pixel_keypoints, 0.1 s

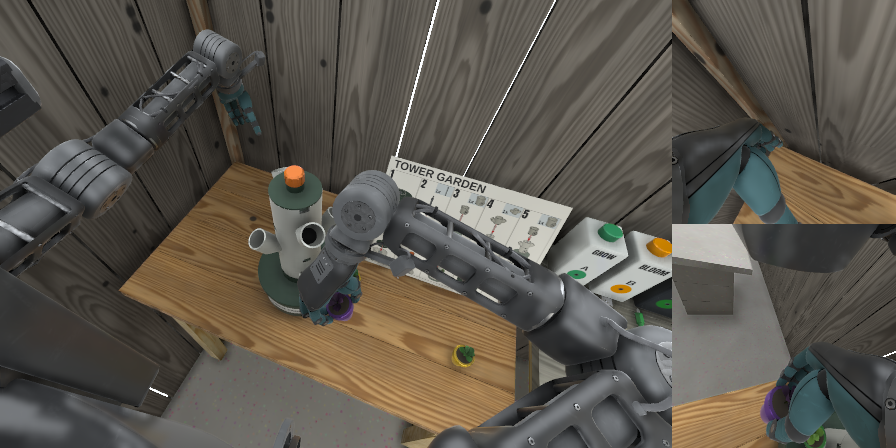R 4 143 535, 25 55 80, -87 49 -6, 41, tips 15 16 125, 24 71 126, 6 72 125, -11 43 56. L -233 -270 848, 25 72 65, 48 49 -73, 96, tips 16 17 120, 21 -108 123, 4 -112 123, -12 -112 119. Base. Camera 779, 5 -61 -79

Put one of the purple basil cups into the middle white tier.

R443555492485589491462607501t501512499i499495499m500495499r500500500 L394285500t500501500i501496498m500499500r500500500 B500500500
